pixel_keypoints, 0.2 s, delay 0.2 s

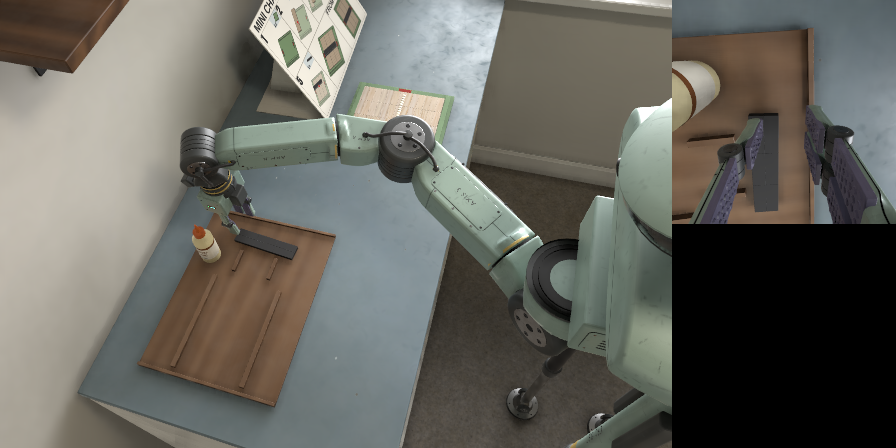R -210 -13 1189, 12 46 88, 36 -85 39, 39. Base. Camera 1031, -8 -53 -84

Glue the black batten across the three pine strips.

R390450496400511495412477496 B500500500
